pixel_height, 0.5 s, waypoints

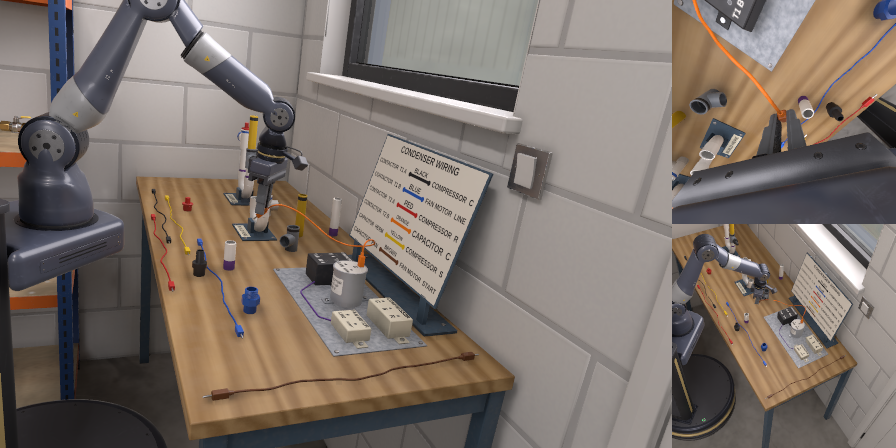R -131 362 1222, -9 100 3, -28 1 -96, 11. Base. Camera 517, 4 30 95, 99 -12 0

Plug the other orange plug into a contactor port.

R285207173494462455489 B500500500
